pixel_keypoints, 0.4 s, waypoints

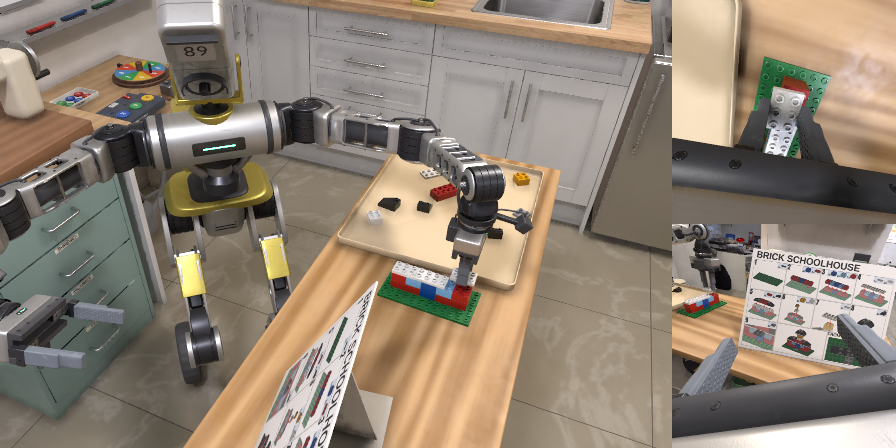R -335 158 780, 99 12 -3, -7 32 -95, 110. L 251 95 1083, -1 79 62, -40 56 -72, 31. Base. Camera 818, 1 -79 -61

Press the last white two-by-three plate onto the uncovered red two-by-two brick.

R179649499282633500239703500 L633512502622587513625578492 B499500500
